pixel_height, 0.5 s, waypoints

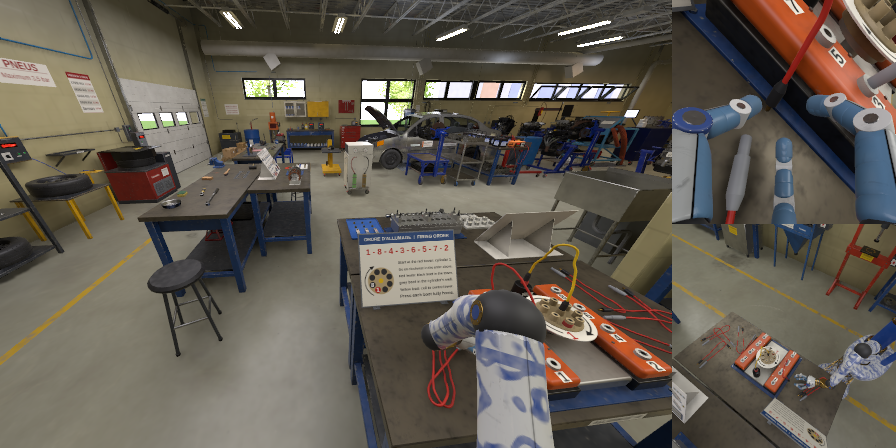R 486 686 521, 81 43 39, 46 -8 -88, 48, tips 0 -32 147, 28 16 146, -28 16 147. Base. Camera 752, 0 46 89, 100 0 0

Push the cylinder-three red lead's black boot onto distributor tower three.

R479329057500500500499i500500500m500500500 B500500500
